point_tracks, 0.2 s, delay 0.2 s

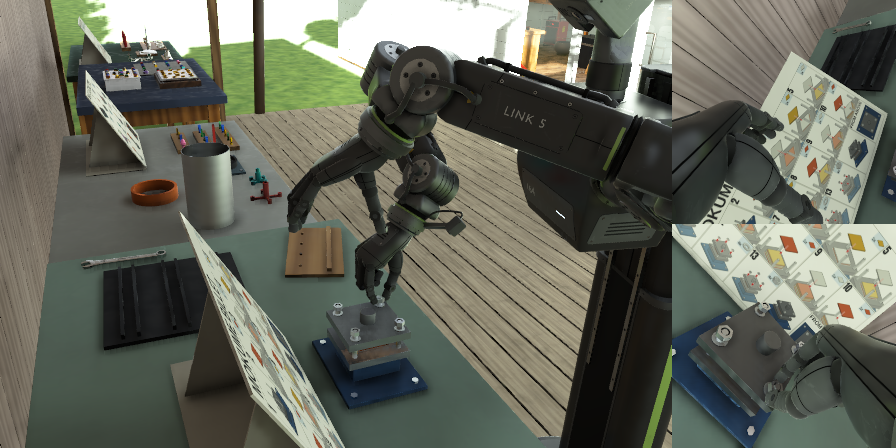R 70 115 975, 0 91 42, -88 20 -44, 3, tips 13 28 105, 14 50 106, 6 38 63, -8 35 56, -18 34 51. L 4 -2 730, 0 91 42, 98 9 -18, 81, tips 13 10 103, 18 -89 104, 3 -90 105, -11 -90 102, -24 -88 86. Base. Camera 619, 0 -91 -42
0: (380.9, 227.4, 0.924)
1: (384.5, 293.1, 0.980)
2: (372.3, 296.8, 0.970)
3: (0.013, 0.028, 0.105)
4: (0.014, 0.050, 0.106)
5: (0.006, 0.038, 0.063)
6: (-0.008, 0.035, 0.056)
7: (-0.018, 0.034, 0.051)
10: (339.0, 123.6, 0.680)
11: (380.2, 224.7, 0.721)
12: (298.0, 217.6, 0.739)
13: (0.013, 0.010, 0.103)
14: (0.018, -0.089, 0.104)
15: (0.003, -0.090, 0.105)
16: (-0.011, -0.090, 0.102)
17: (-0.024, -0.088, 0.086)
base: (0.000, 0.000, 0.000)

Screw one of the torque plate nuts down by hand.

0: (381.0, 227.5, 0.924)
1: (386.3, 292.7, 0.982)
2: (370.6, 297.4, 0.969)
3: (0.010, 0.024, 0.105)
4: (0.016, 0.054, 0.106)
5: (0.006, 0.037, 0.063)
7: (-0.018, 0.034, 0.050)
10: (339.0, 123.7, 0.679)
11: (380.3, 224.8, 0.721)
12: (298.0, 217.7, 0.739)
